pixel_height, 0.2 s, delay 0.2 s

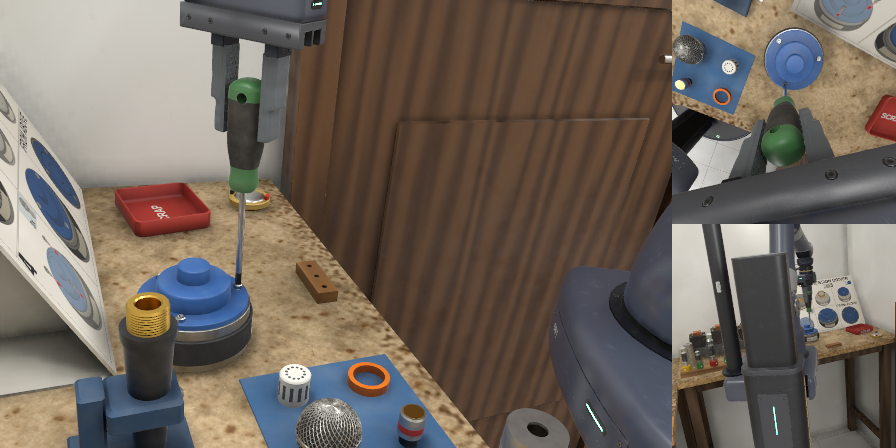R -59 171 557, 0 100 -1, -91 0 42, 33. Camera 392, 5 42 90, 99 -11 0

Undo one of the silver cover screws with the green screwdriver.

R248122219501396499491
